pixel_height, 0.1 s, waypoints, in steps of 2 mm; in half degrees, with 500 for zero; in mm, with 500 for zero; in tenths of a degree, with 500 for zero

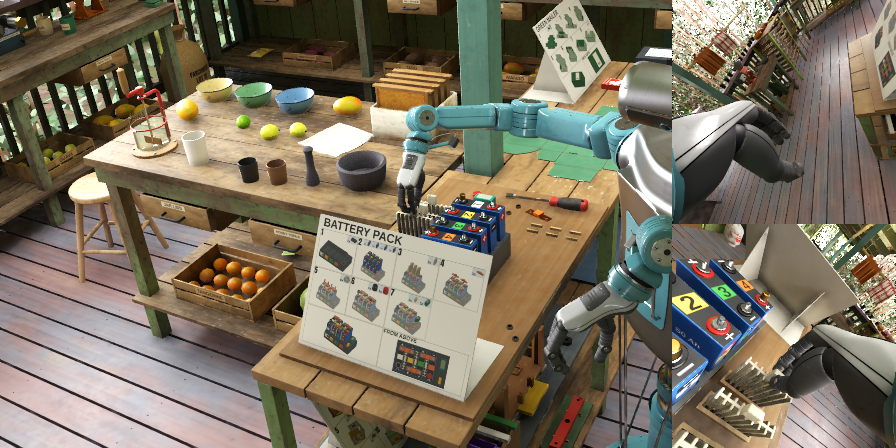R 68 1019 1743, -1 100 0, -53 -1 -85, 4, tips 15 34 124, 21 54 126, 4 54 125. L 269 841 935, 0 100 0, 99 0 12, 43, tips 15 -18 125, 21 -76 126, 5 -76 126. Base. Camera 2036, -6 51 86, 99 12 0

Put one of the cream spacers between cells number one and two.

R412178550500502499496t502520493i499485494m501493497 L580357597500501500499t500500500i500500500 B500500500
